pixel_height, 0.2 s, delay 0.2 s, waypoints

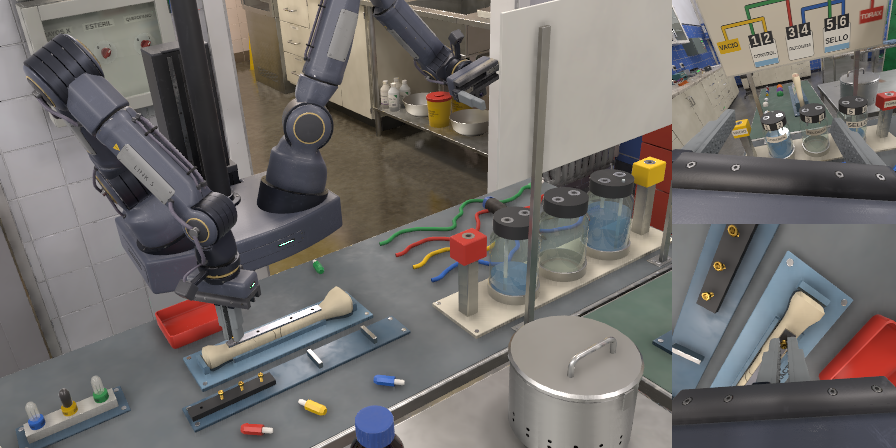R -243 686 926, 0 100 0, -93 0 37, 8. L 314 442 1376, 48 8 -88, -86 28 -44, 110. Base. Camera 741, -4 47 88, 100 9 0

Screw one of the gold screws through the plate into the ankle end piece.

R232331054500605500492 L501090299500500500500 B500501500
